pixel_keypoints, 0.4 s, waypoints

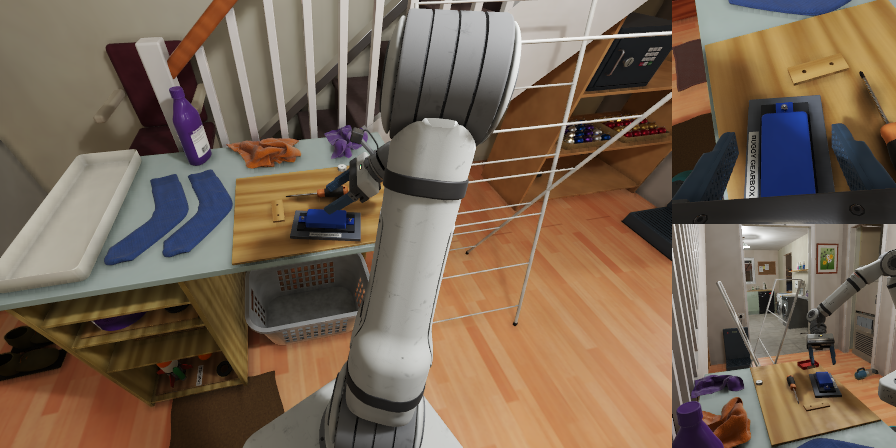R -11 -64 720, -76 44 47, 3 -70 71, 73. Camera 567, 0 -71 -70

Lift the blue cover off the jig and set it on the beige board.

R533424508492483507494446507
